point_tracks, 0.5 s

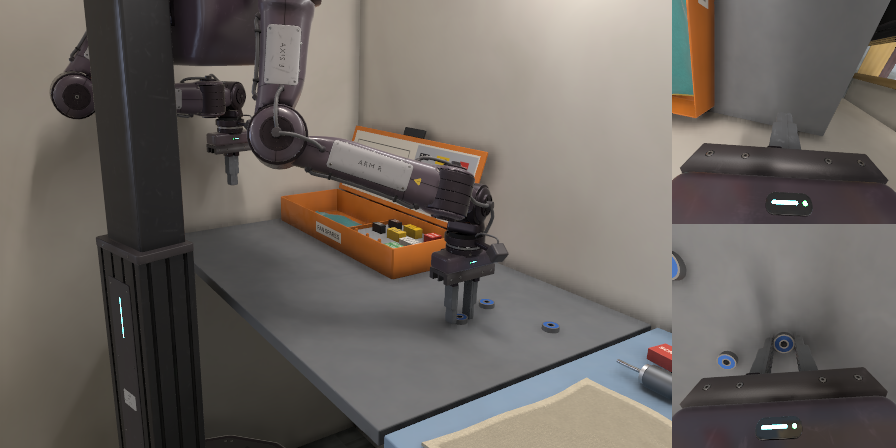R 223 162 1084, 0 96 29, -86 14 -49, 29. L -260 -111 1509, 0 96 29, -76 18 -63, 0. Base. Camera 1278, 1 -96 -29
0: (462.8, 249.7, 1.049)
1: (468.8, 309.6, 1.096)
2: (448.1, 315.6, 1.072)
10: (229.4, 131.1, 1.474)
11: (228.1, 179.5, 1.503)
12: (235.0, 178.4, 1.515)
base: (0.000, 0.000, 0.000)

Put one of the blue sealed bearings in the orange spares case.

0: (462.9, 249.6, 1.049)
1: (468.1, 309.8, 1.095)
2: (449.0, 315.3, 1.073)
10: (229.3, 131.1, 1.474)
11: (227.5, 179.6, 1.501)
12: (235.5, 178.3, 1.516)
